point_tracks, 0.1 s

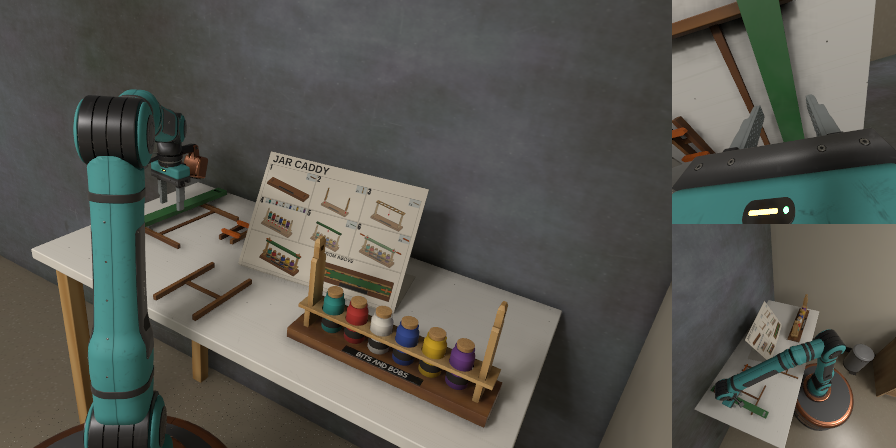R -476 -63 1571, -9 89 44, -83 -32 46, 60. Camera 735, 10 -89 -44
0: (169.2, 162.5, 1.518)
1: (180.5, 205.6, 1.553)
2: (161.6, 197.3, 1.590)

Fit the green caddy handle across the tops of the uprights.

0: (169.5, 168.7, 1.527)
1: (180.7, 211.4, 1.562)
2: (161.9, 203.0, 1.598)
